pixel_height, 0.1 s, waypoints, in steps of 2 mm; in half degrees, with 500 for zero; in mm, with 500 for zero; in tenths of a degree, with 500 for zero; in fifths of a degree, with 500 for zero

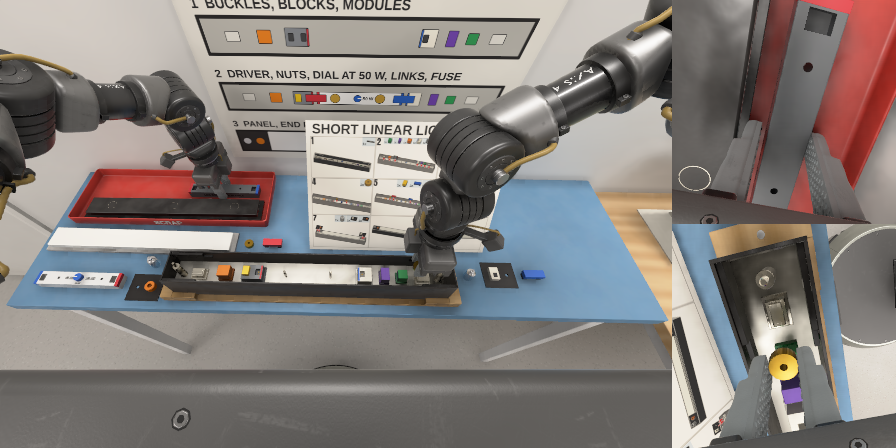R 164 530 245, 0 100 0, -2 0 -100, 21. L -302 615 509, 0 100 8, 3 -8 100, 34. Base. Head 0 57. Camera 1495, 0 84 54, 100 0 0

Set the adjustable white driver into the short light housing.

R418263482500498500491 L223187440500500500500 B501500500 E503499
